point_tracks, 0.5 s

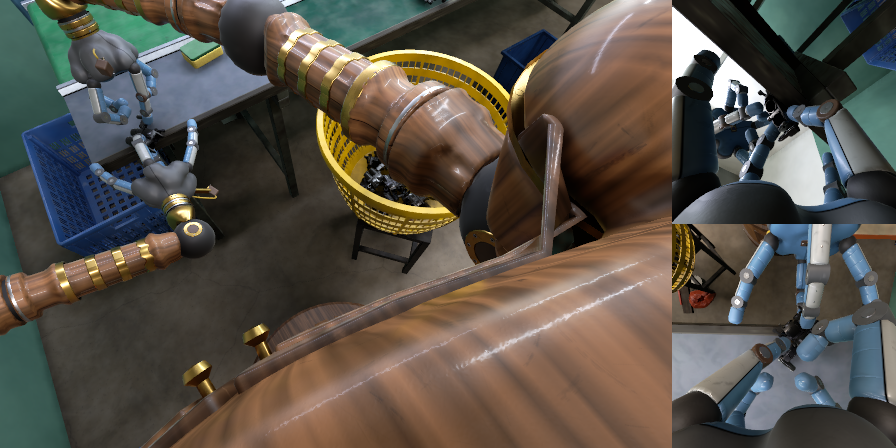R -444 -248 746, 19 64 75, -96 -3 27, 15, tips 0 0 179, 34 0 132, 0 34 132, -34 0 132. L -448 -183 756, -55 -76 34, 0 41 91, 18, tips 0 19 177, 116 0 177, 0 -18 178, -116 0 177. Camera 1380, 0 -41 -91
0: (107.1, 64.6, 0.657)
1: (150.5, 115.9, 0.741)
2: (138.4, 116.9, 0.751)
3: (0.000, 0.000, 0.179)
4: (0.034, 0.000, 0.132)
5: (0.000, 0.034, 0.132)
6: (-0.034, 0.000, 0.132)
10: (164.0, 181.8, 0.715)
11: (149.4, 150.4, 0.774)
12: (140.7, 140.2, 0.739)
13: (0.000, 0.019, 0.177)
14: (0.116, 0.000, 0.177)
15: (0.000, -0.018, 0.178)
16: (-0.116, 0.000, 0.177)

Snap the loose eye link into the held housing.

0: (118.5, 66.8, 0.677)
1: (154.4, 120.7, 0.750)
2: (144.2, 120.1, 0.764)
3: (0.000, -0.001, 0.179)
10: (164.1, 181.9, 0.716)
11: (147.9, 148.7, 0.768)
12: (142.5, 142.4, 0.746)
13: (0.000, -0.002, 0.164)
15: (0.000, 0.016, 0.154)
16: (-0.115, 0.000, 0.177)
